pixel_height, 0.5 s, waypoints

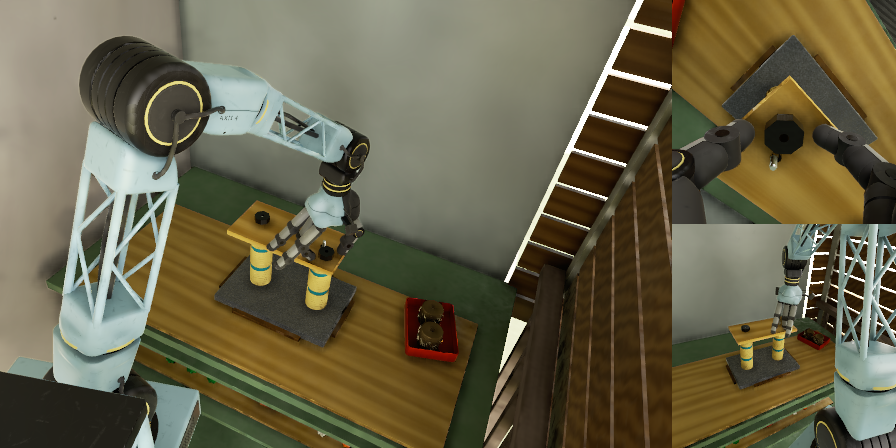R 74 801 873, 0 100 0, -94 0 -35, 53, tips 0 -39 176, 30 122 159, 0 37 178, -30 122 159. Camera 1062, 8 64 77, 99 -12 0

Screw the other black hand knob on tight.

R326249261500500500473t500514500i500502498m500485500r500503498
